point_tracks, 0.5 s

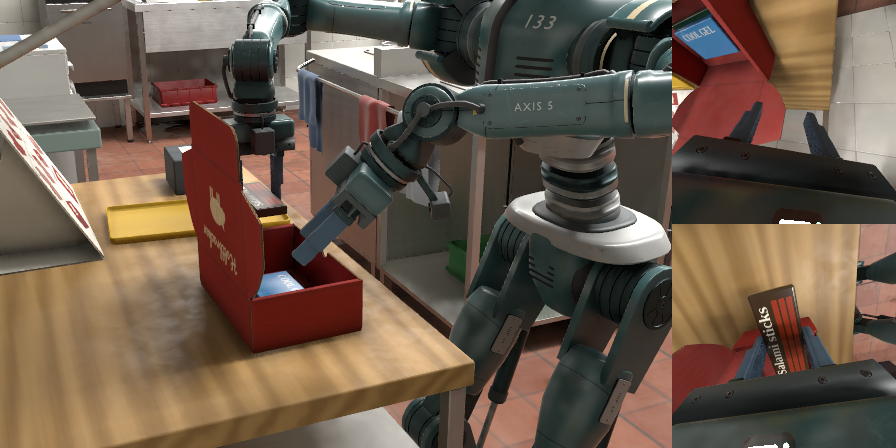R -122 -44 1296, 0 94 35, 92 -14 37, 50. L -31 20 971, -68 66 33, -10 36 -93, 58. Base. Camera 523, 0 -94 -34
0: (254.0, 118.8, 1.253)
1: (234.9, 197.5, 1.283)
2: (277.6, 191.9, 1.308)
10: (379.5, 169.8, 0.931)
11: (303.4, 253.6, 0.934)
12: (312.1, 228.1, 1.007)
base: (0.000, 0.000, 0.000)

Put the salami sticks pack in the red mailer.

0: (272.6, 143.9, 1.128)
1: (251.9, 230.7, 1.156)
2: (296.7, 223.8, 1.182)
10: (379.7, 170.0, 0.932)
11: (303.5, 253.7, 0.935)
12: (312.3, 228.1, 1.007)
